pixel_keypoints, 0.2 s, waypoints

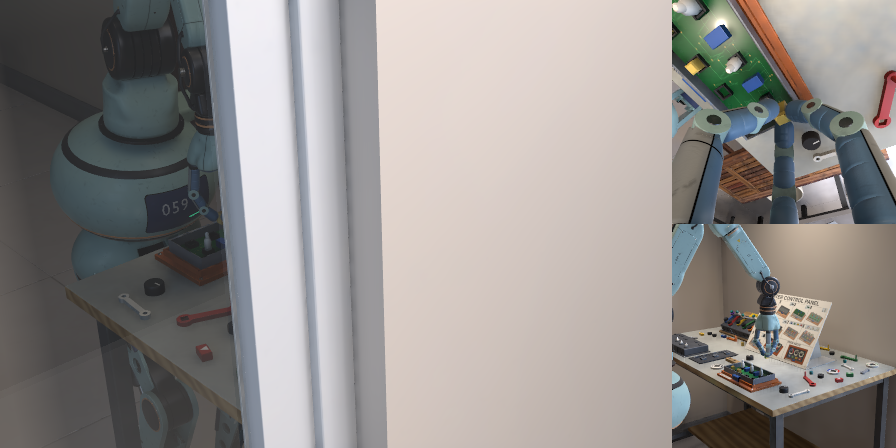R -191 -21 1869, 3 89 46, -35 44 -83, 9, tips 0 -14 147, 9 5 147, -11 7 147. Base. Camera 905, -4 -90 -44

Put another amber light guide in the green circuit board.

R377377508386471505381479509t500507497i497498498m507492496 B500500500
